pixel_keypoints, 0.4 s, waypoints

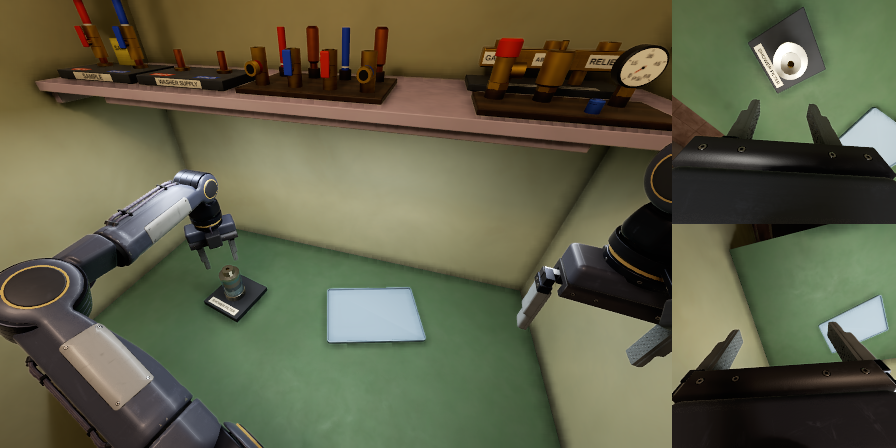R 308 141 352, 0 80 60, -91 -25 33, 110. L -308 95 744, -1 79 61, 88 -29 38, 60. Base. Camera 740, 0 -80 -60

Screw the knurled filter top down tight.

R802565502805694502682637502 L373499496400545496369560496 B500500500
